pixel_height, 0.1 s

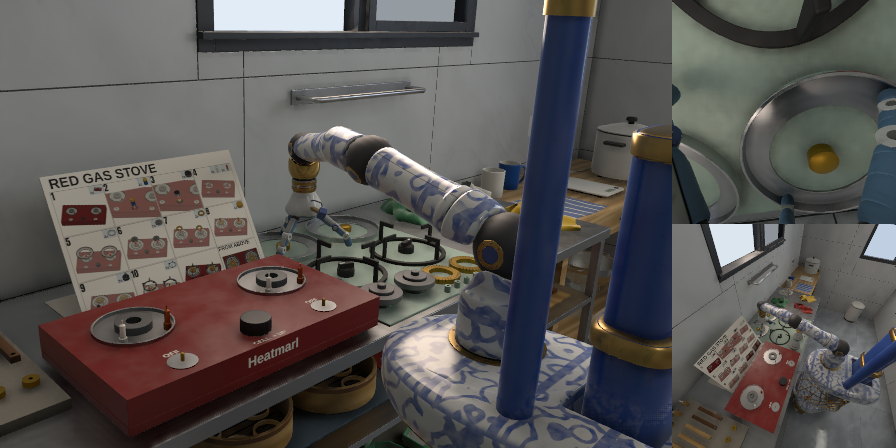R -59 566 1529, 2 100 0, -100 2 -1, 142, tips 0 -109 127, 88 56 134, -87 57 134. Base. Camera 576, 1 31 95, 100 -4 0

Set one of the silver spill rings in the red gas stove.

R303248009t500500500i521504480m479505479 B500500500
